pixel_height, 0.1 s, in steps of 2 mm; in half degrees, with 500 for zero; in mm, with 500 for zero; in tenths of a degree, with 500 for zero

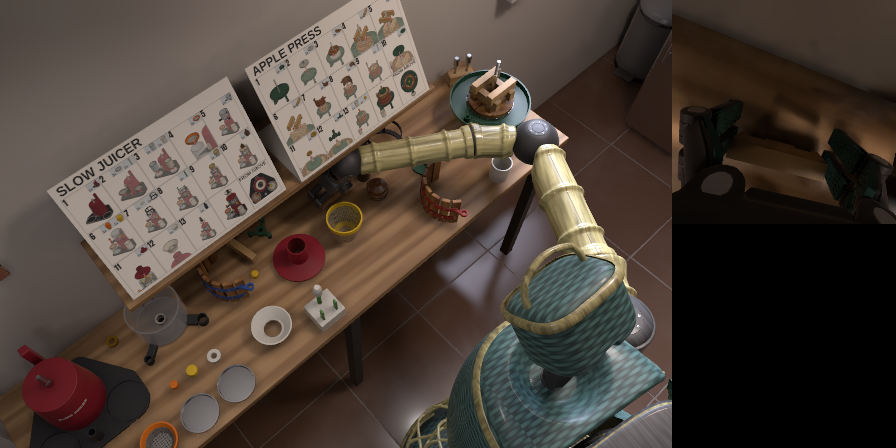R -106 1533 998, -27 93 26, 71 1 70, 103. Base. Camera 2323, -5 87 50, 100 5 0

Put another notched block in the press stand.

R325184401511503511485 B500500500
